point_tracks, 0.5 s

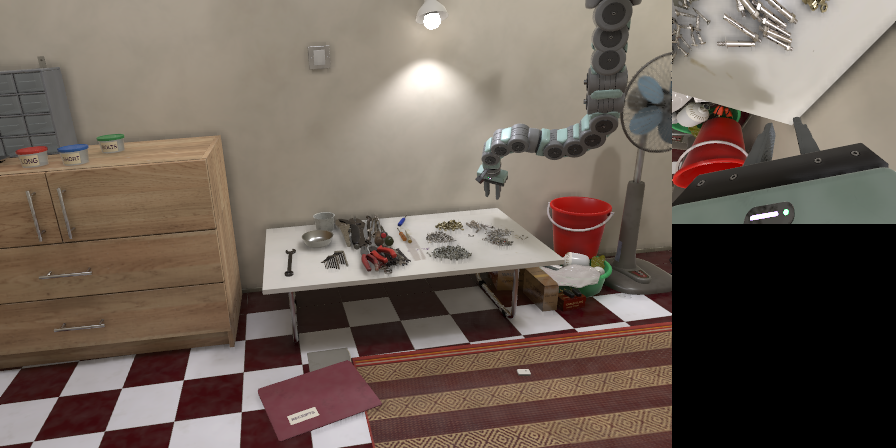R 655 -123 2131, 25 59 77, -82 -29 49, 33. Base. Camera 1065, -6 -94 -34
0: (491.3, 174.4, 2.039)
1: (497.9, 195.2, 2.118)
2: (485.7, 191.9, 2.144)
base: (0.000, 0.000, 0.000)

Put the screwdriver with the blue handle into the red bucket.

0: (467.2, 176.5, 2.013)
1: (475.8, 194.6, 2.099)
2: (462.7, 193.7, 2.119)
